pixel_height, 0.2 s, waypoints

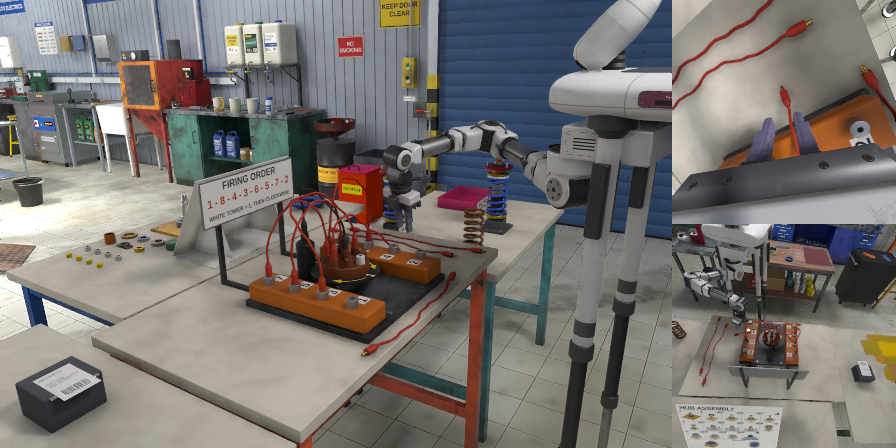R 188 531 1578, 11 97 20, 62 9 -78, 28. Base. Camera 662, -1 31 95, 100 4 0

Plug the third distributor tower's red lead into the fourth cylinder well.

R406233098498486489500 B500501500
